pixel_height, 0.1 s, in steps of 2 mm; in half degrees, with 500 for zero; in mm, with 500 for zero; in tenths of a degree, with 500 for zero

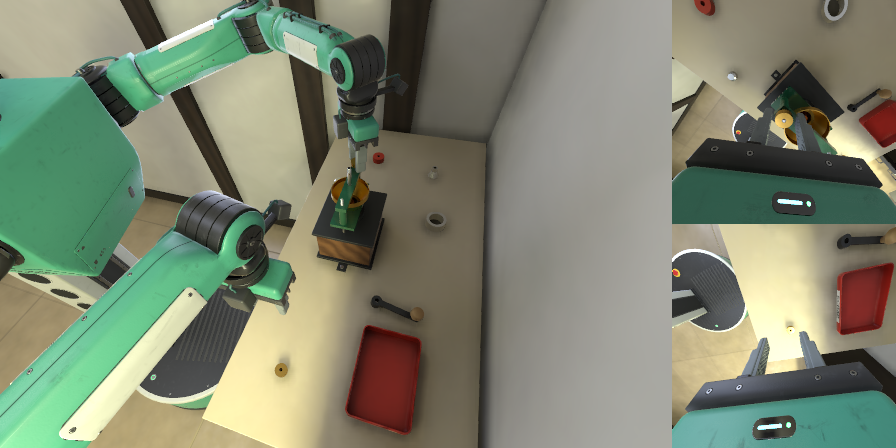R -144 472 199, 0 100 0, 95 0 -30, 45. L 17 452 514, -1 100 0, 29 0 -96, 34. Base. Camera 1474, -5 80 60, 100 6 0

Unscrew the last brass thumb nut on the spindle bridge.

R267301501500500500500 L356159511499559500500
